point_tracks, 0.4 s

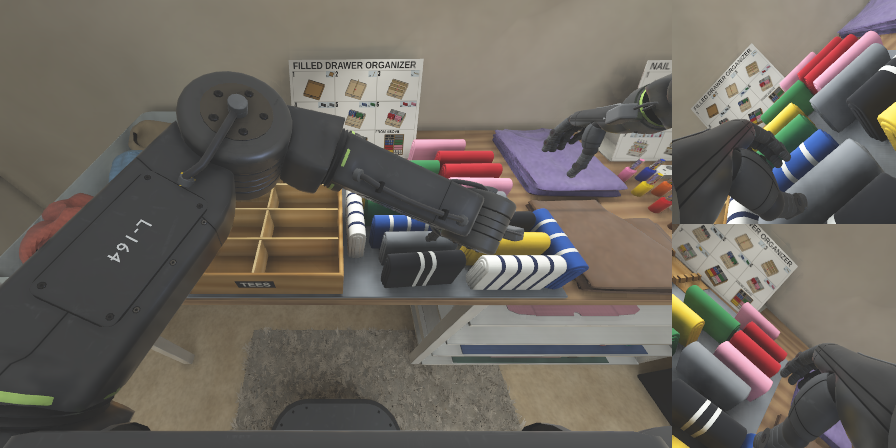R 418 -122 470, 1 64 77, 0 -77 64, 63, tips 12 1 105, 18 77 106, 4 77 106, -10 77 102, -23 78 90. L 188 5 521, -1 52 85, 1 85 -52, 38, tips 12 -14 105, 17 -64 105, 4 -65 105, -11 -65 103, -23 -66 92. Base. Head 0 50. Camera 547, 0 -64 -77
0: (614.7, 89.8, 0.377)
1: (573.4, 171.5, 0.443)
2: (548.1, 144.4, 0.496)
3: (0.012, 0.001, 0.105)
4: (0.018, 0.077, 0.106)
5: (0.004, 0.077, 0.106)
6: (-0.010, 0.077, 0.102)
7: (-0.023, 0.078, 0.090)
10: (448.9, 188.3, 0.419)
11: (429.0, 237.7, 0.506)
12: (423.4, 213.6, 0.536)
13: (0.012, -0.014, 0.105)
14: (0.017, -0.064, 0.105)
15: (0.004, -0.065, 0.105)
16: (-0.011, -0.065, 0.103)
17: (-0.023, -0.066, 0.092)
base: (0.000, 0.000, 0.000)
head: (0.001, 0.879)

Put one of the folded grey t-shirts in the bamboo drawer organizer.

0: (614.3, 89.3, 0.377)
1: (572.9, 171.0, 0.443)
2: (547.9, 144.1, 0.496)
3: (0.013, 0.002, 0.105)
4: (0.018, 0.077, 0.105)
7: (-0.023, 0.078, 0.091)
10: (450.2, 188.7, 0.418)
11: (430.3, 237.5, 0.507)
12: (424.7, 213.3, 0.536)
